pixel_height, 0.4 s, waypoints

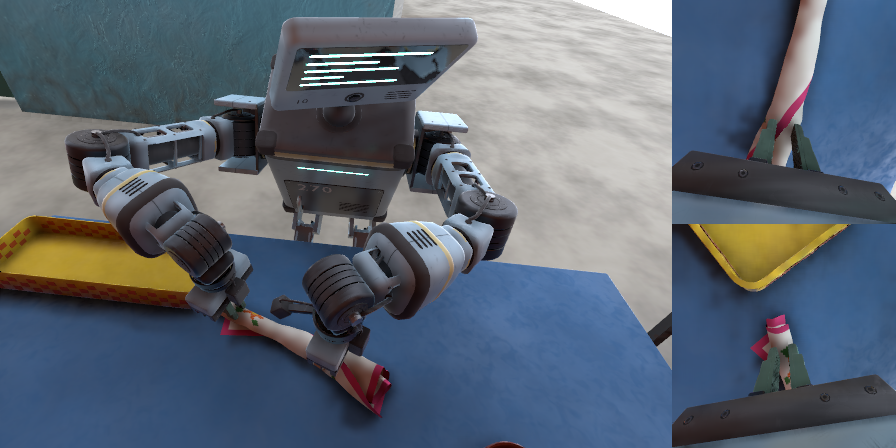R -156 570 403, 10 98 18, 43 -20 88, 14. L 40 549 304, 7 99 15, 44 -17 88, 22. Base. Camera 608, 4 65 76, 100 -6 0

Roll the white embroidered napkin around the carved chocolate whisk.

R236306036500501499500 L339351056499501501500 B500500500
